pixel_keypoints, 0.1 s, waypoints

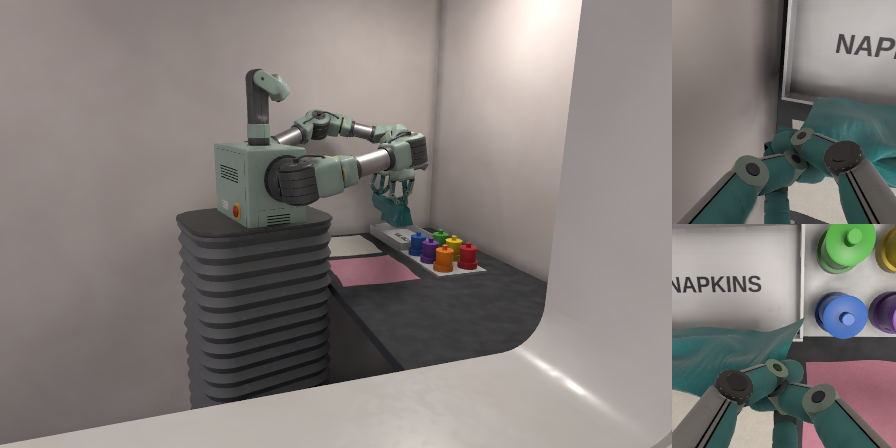R 253 -79 1694, 16 92 35, -21 38 -90, 16, tips 0 8 142, -24 -7 130, -13 9 141. L 183 -131 1900, -8 85 52, 78 38 -50, 9, tips 0 -1 142, -21 12 129, -5 -11 141. Base. Camera 1396, 1 -97 -24

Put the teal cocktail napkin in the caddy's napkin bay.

R567427509571470512571477507t500511492i502495500m510493494 L551418508551460508543454511t500489492i500500501m510513491 B500500500
